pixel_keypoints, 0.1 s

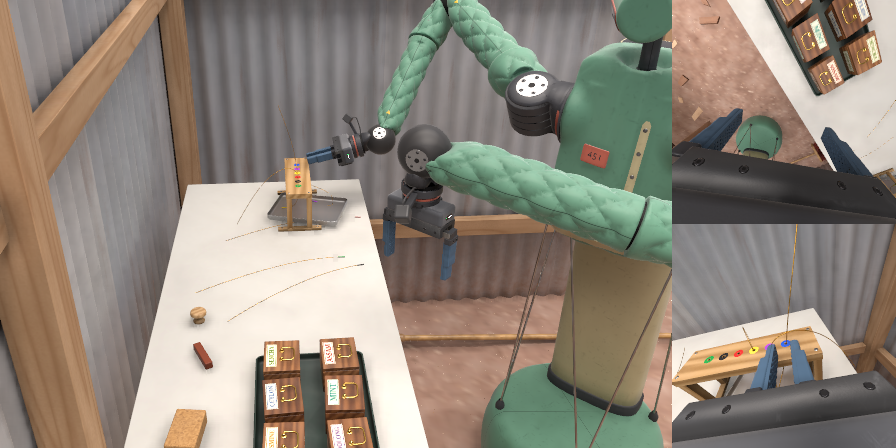R -72 -192 1998, -97 25 5, -8 -48 87, 19. L 144 64 1218, 0 87 49, -76 -32 56, 110. Camera 1740, 0 -87 -49

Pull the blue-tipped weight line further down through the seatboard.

R505391504466406502465398502 L583462500550534500610571500
